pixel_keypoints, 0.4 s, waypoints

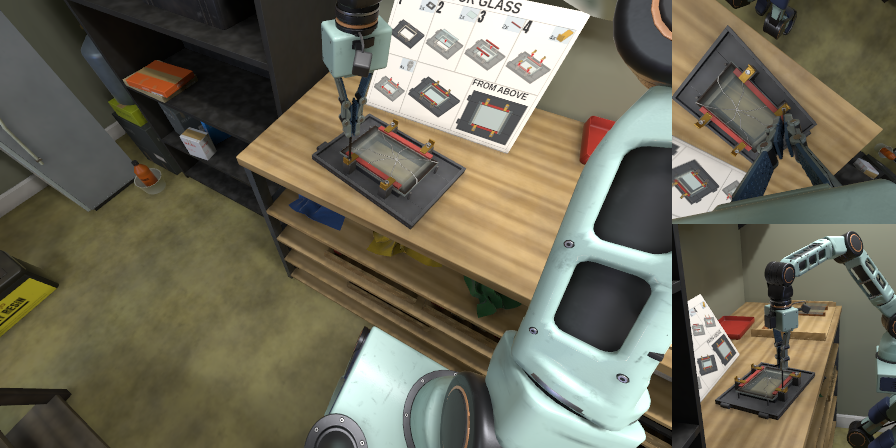R 32 -203 563, 1 53 85, -94 28 -17, 4. Base. Head 30 58. Camera 1392, 0 -53 -85

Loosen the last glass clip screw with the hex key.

R517257489519348485510347495 B500500500
